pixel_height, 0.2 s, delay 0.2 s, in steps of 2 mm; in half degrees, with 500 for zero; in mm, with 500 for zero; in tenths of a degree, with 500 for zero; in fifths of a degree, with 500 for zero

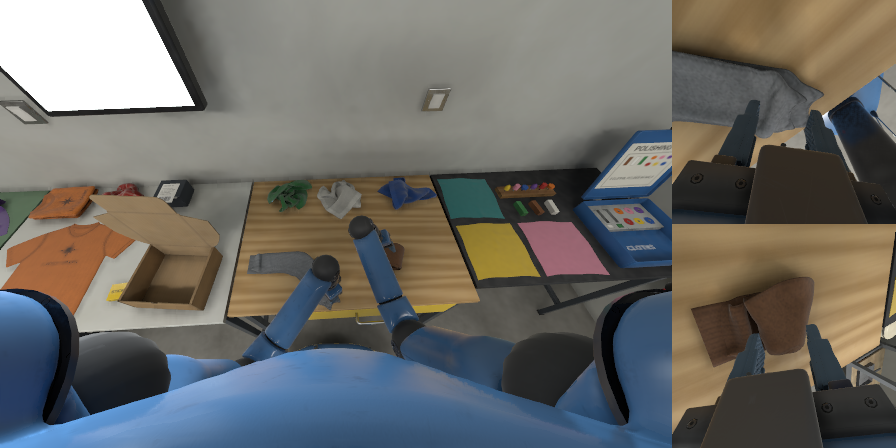R 186 754 389, 50 86 11, 86 -51 7, 46. L -28 801 242, 0 100 0, 63 0 -78, 50. Base. Head 0 56. Camera 1642, 0 83 56, 100 0 0

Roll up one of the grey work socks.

R389248446494502532509 L327292420 B500500500
